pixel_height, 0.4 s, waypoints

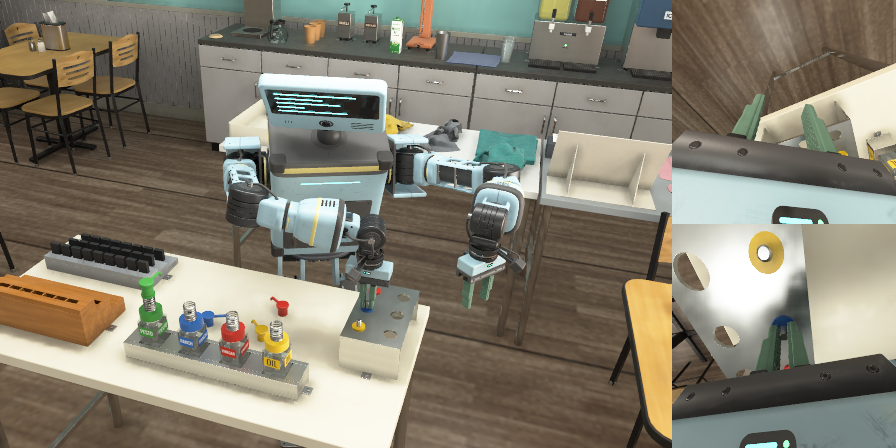R 104 931 1253, 0 100 0, -96 0 27, 11. L 349 837 1152, 0 100 0, -83 0 -56, 48. Base. Camera 1049, 1 49 87, 100 -3 0

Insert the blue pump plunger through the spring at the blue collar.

R363272211500500500496 B500500500
